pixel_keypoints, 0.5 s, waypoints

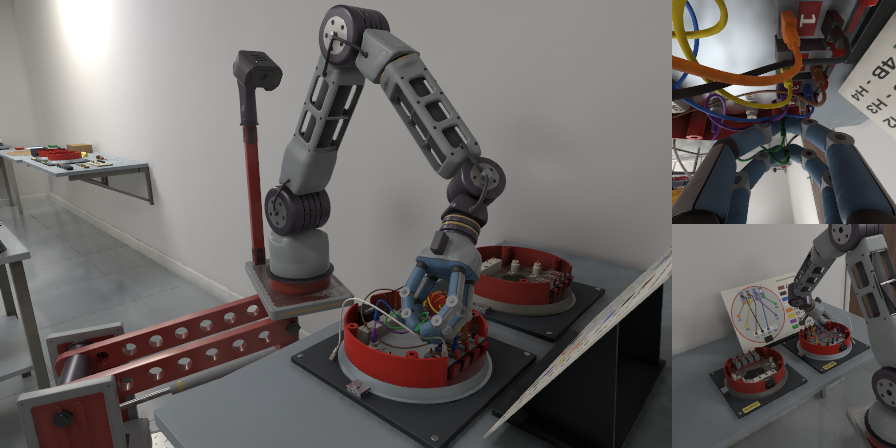R 129 151 636, -39 85 -36, 73 6 -68, 0, tips 18 -8 146, 18 8 145, -18 10 147, -18 -5 145. Base. Camera 414, -2 -96 -27

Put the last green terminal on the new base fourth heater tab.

R613554505582660504594664504t500522487i500472483m500466478r500528482 B500500500
